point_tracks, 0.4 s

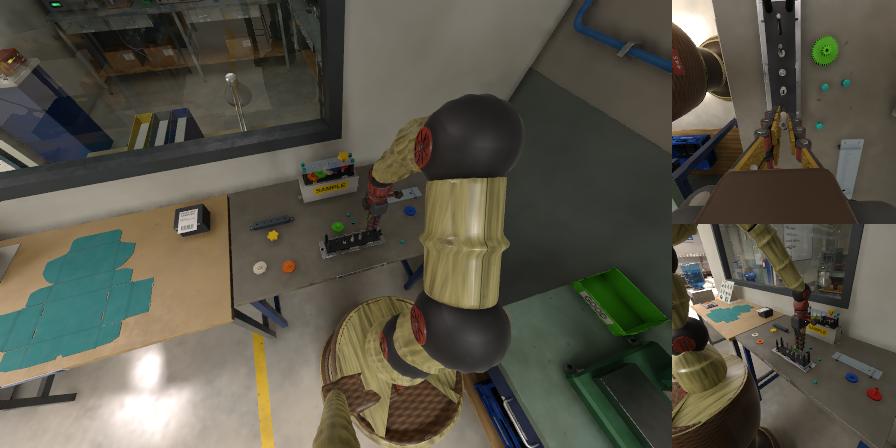R 141 0 912, 0 54 84, -27 -81 52, 10. Base. Camera 891, 0 -54 -84
0: (373.9, 205.1, 0.811)
1: (370.9, 226.1, 0.904)
2: (368.3, 220.1, 0.919)
base: (0.000, 0.000, 0.000)

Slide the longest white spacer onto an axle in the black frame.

0: (373.6, 206.0, 0.815)
1: (370.2, 225.8, 0.911)
2: (368.5, 221.8, 0.921)
